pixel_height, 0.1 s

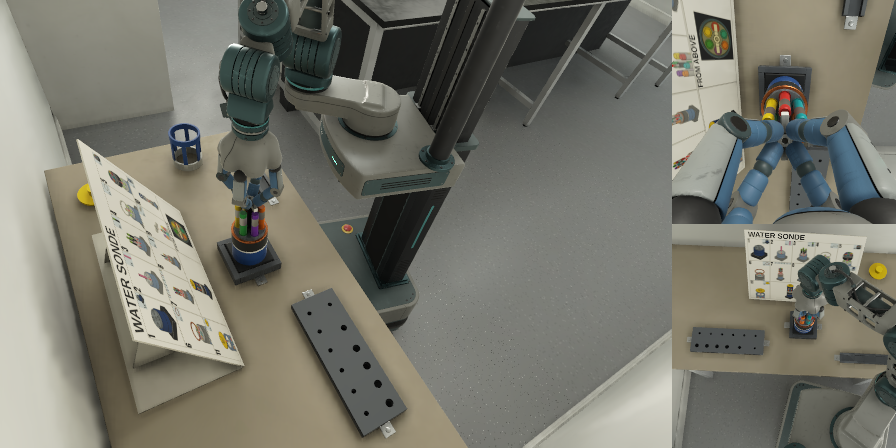R -68 610 562, 0 100 -1, 97 0 -22, 11, tips 0 -14 157, 16 0 156, 0 16 156, -15 0 156. Camera 819, 13 76 64, 99 -16 0

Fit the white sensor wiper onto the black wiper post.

R249196208500500500489t500511494i488499494m500485493r513499493
